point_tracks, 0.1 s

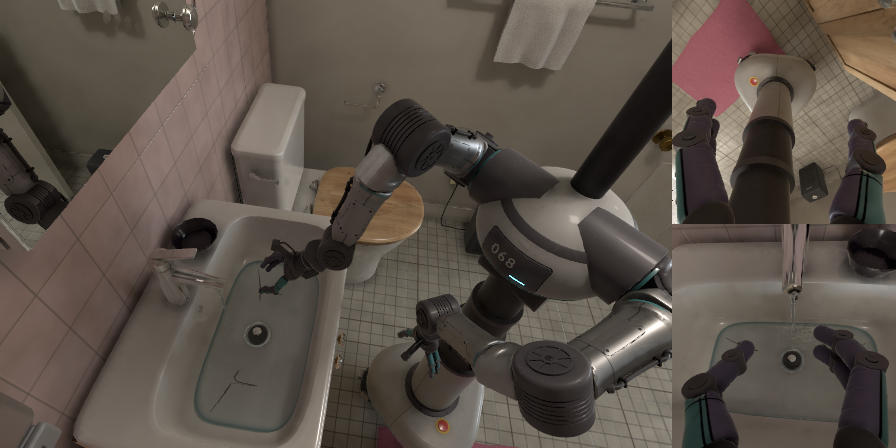R -135 103 738, -80 37 47, 2 -76 65, 39, tips 0 -26 96, 8 25 97, -8 25 97. L 169 268 802, -6 65 76, -60 -63 49, 83, tips 0 50 96, 8 -49 97, -8 -49 97. Camera 1610, 6 -65 -76
0: (313.1, 255.9, 0.682)
1: (262.2, 290.4, 0.719)
2: (266.6, 263.9, 0.757)
3: (0.000, -0.026, 0.096)
4: (0.008, 0.025, 0.097)
5: (-0.008, 0.025, 0.097)
10: (430.4, 326.4, 0.711)
11: (399.3, 332.9, 0.827)
12: (434.3, 372.4, 0.777)
13: (0.000, 0.050, 0.096)
14: (0.008, -0.049, 0.097)
15: (-0.008, -0.049, 0.097)

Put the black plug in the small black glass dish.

0: (312.9, 262.0, 0.698)
1: (263.2, 295.3, 0.735)
2: (267.4, 269.4, 0.773)
10: (427.4, 331.4, 0.726)
11: (397.4, 337.0, 0.843)
12: (431.5, 376.0, 0.792)
